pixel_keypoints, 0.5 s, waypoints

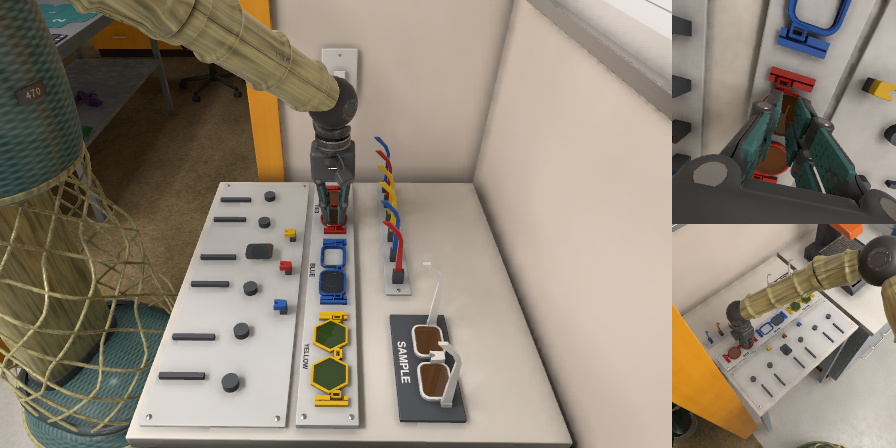R -4 -28 913, 1 77 64, -100 -1 2, 16. Base. Camera 592, 0 -77 -64

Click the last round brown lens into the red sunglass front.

R498405502507480502489480502 B500500500
